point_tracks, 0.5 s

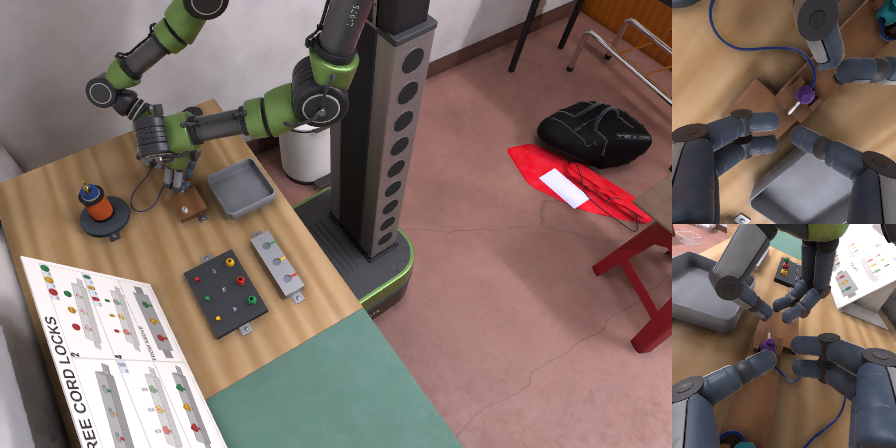R -409 -144 1245, 45 88 -14, -69 24 -68, 12, tips 0 -15 129, 12 14 131, -12 14 130. L -365 -104 1232, -13 55 83, 33 -76 56, 9, tips 0 14 129, 12 -12 131, -12 -12 130. Base. Camera 1018, 0 -56 -83
0: (149.2, 122.3, 1.262)
1: (174.5, 163.1, 1.256)
2: (162.5, 165.3, 1.234)
3: (0.000, -0.015, 0.129)
4: (0.012, 0.014, 0.131)
5: (-0.012, 0.014, 0.130)
10: (178.7, 147.2, 1.133)
11: (187.9, 176.0, 1.240)
12: (182.0, 184.6, 1.224)
13: (0.000, 0.014, 0.129)
14: (0.012, -0.012, 0.131)
15: (-0.012, -0.012, 0.130)
base: (0.000, 0.000, 0.000)

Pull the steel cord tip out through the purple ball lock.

0: (151.4, 130.0, 1.249)
1: (179.5, 170.3, 1.249)
2: (167.3, 174.0, 1.229)
3: (0.000, -0.016, 0.129)
10: (173.8, 150.6, 1.157)
11: (188.5, 179.0, 1.264)
12: (183.6, 188.0, 1.248)
13: (0.000, 0.014, 0.130)
14: (0.012, -0.013, 0.131)
